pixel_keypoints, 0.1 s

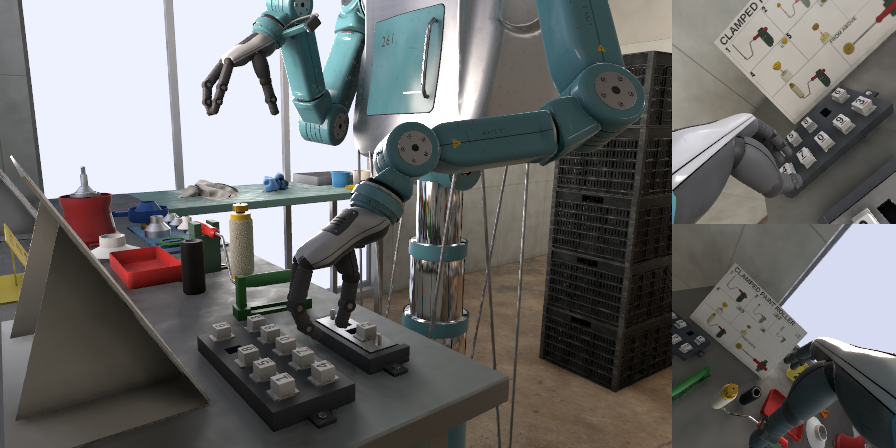R -166 -210 890, 0 98 19, -84 11 -53, 96, tips 15 -12 123, 21 106 124, 4 106 125. L -12 115 586, -1 98 18, 83 -9 55, 28, tips 15 -25 125, 21 -68 126, 4 -68 126. Base. Camera 303, 0 -98 -19

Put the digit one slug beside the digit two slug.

R406223500 L461508421478659426445672427t500499500i500501500m500500500 B500500500
